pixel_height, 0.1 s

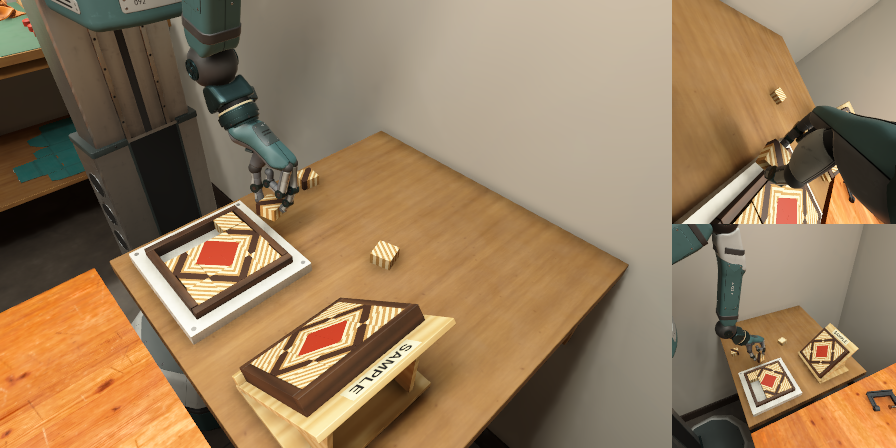R -109 490 608, -13 98 -17, 87 3 -49, 21, tips 15 22 125, 15 70 125, 7 45 64. Base. Camera 575, 0 67 75, 100 0 0

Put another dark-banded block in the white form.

R236205084502519500485t500508499i501492499m500500500 B500500500
